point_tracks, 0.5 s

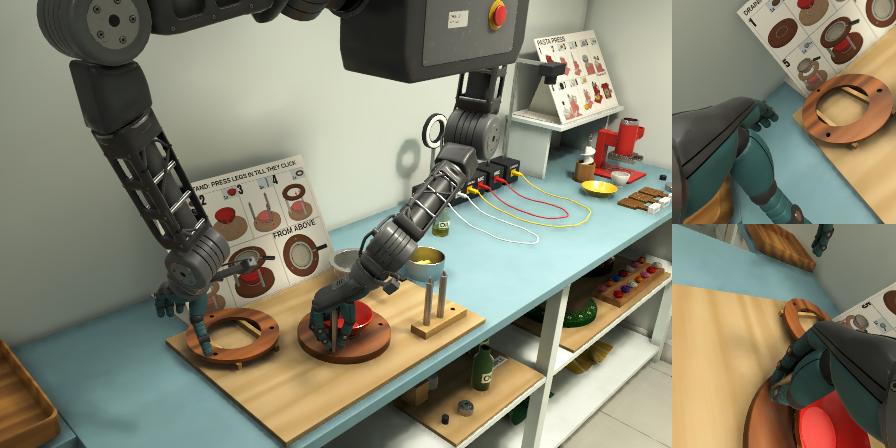R -6 224 1222, -1 92 40, -100 -3 3, 8, tips 16 33 125, 23 54 125, 6 58 126, -10 41 62. L -248 185 1089, -2 91 41, 54 35 -76, 96, tips 15 26 115, 21 -120 115, 4 -120 117, -13 -121 113. Base. Camera 1538, 2 -91 -41
0: (332.7, 284.5, 1.174)
1: (339.2, 339.4, 1.222)
2: (324.7, 338.9, 1.223)
3: (0.016, 0.033, 0.125)
4: (0.023, 0.054, 0.125)
5: (0.006, 0.058, 0.126)
6: (-0.010, 0.041, 0.062)
10: (184.8, 269.3, 1.040)
11: (203.4, 348.0, 1.045)
12: (178.4, 315.3, 1.134)
13: (0.015, 0.026, 0.115)
14: (0.021, -0.120, 0.115)
15: (0.004, -0.120, 0.117)
16: (-0.013, -0.121, 0.113)
base: (0.000, 0.000, 0.000)

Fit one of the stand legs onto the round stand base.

0: (333.8, 281.8, 1.172)
1: (339.6, 336.7, 1.220)
2: (325.6, 336.2, 1.221)
4: (0.023, 0.055, 0.125)
6: (-0.010, 0.041, 0.063)
10: (185.1, 269.2, 1.040)
11: (203.8, 347.9, 1.045)
12: (178.7, 315.3, 1.134)
13: (0.014, 0.027, 0.114)
16: (-0.013, -0.120, 0.113)
